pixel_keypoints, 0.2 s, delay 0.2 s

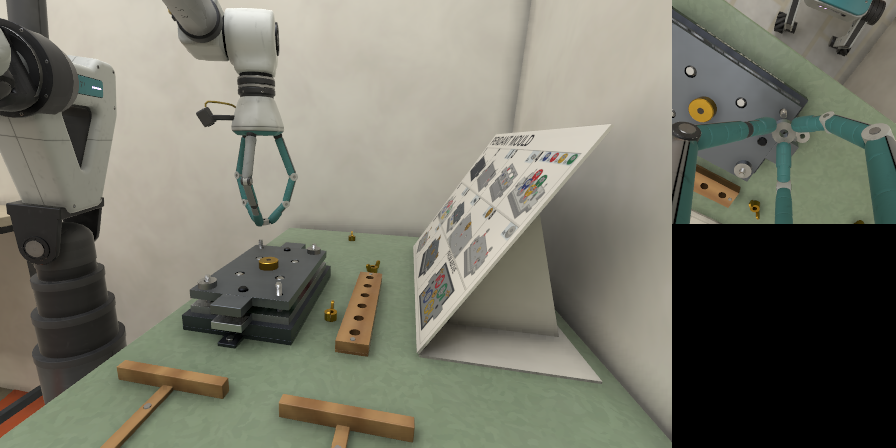R -131 -10 592, -1 97 25, 14 -24 96, 17, tips 0 -15 198, 13 8 198, -14 7 198. Base. Camera 1066, 2 -97 -24

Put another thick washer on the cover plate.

R421408508421512519426507495t500513496i482491493m520489492 B500500500
